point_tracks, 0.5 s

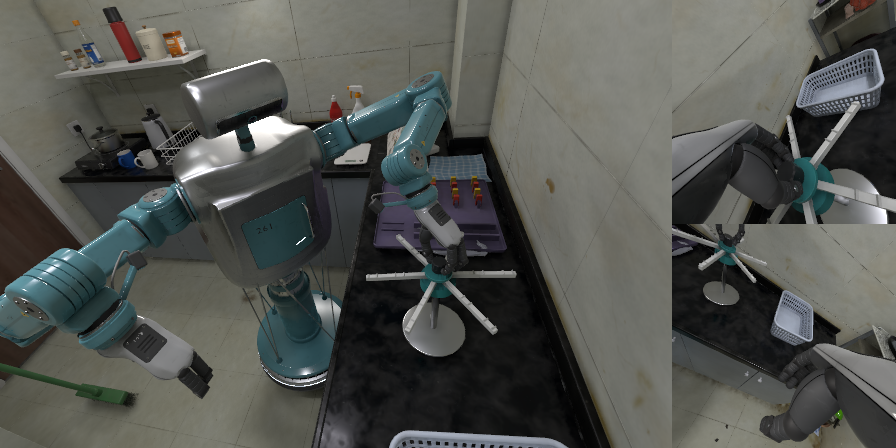R -240 233 493, -8 67 74, 89 38 -25, 52, tips 15 14 124, 21 80 125, 4 80 125. L 220 83 663, 14 77 63, -66 -40 64, 25, tips 16 -27 124, 23 -66 126, 6 -67 125. Base. Camera 766, -14 -77 -62
0: (157.6, 340.4, 0.404)
1: (166.7, 358.9, 0.502)
2: (201.6, 381.3, 0.484)
3: (0.015, 0.014, 0.124)
4: (0.021, 0.080, 0.125)
5: (0.004, 0.080, 0.125)
10: (442.1, 218.4, 0.587)
11: (429.1, 257.0, 0.677)
12: (447.3, 267.1, 0.648)
13: (0.016, -0.027, 0.124)
14: (0.023, -0.066, 0.126)
15: (0.006, -0.067, 0.125)
base: (0.000, 0.000, 0.000)

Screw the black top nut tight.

0: (157.5, 340.4, 0.404)
1: (166.6, 358.9, 0.502)
2: (201.4, 381.3, 0.484)
10: (442.5, 218.3, 0.587)
11: (429.6, 255.8, 0.679)
12: (446.8, 268.5, 0.646)
13: (0.016, -0.026, 0.124)
14: (0.024, -0.067, 0.126)
15: (0.006, -0.068, 0.125)
